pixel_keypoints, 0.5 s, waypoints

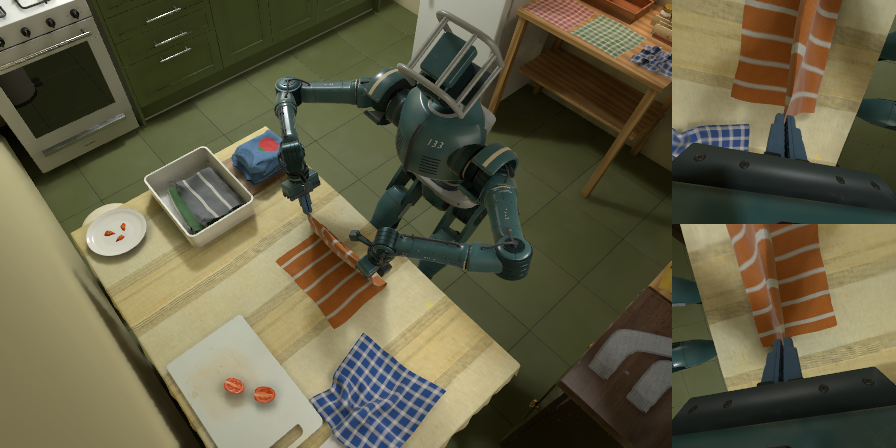R -91 -46 1558, 17 77 62, -77 49 -40, 2. L 96 142 1429, -15 46 87, 77 -50 40, 3. Base. Camera 2180, 1 -58 -82

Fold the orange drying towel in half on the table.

R448462513461503514453510512 L524580516520597516512607513 B500500500
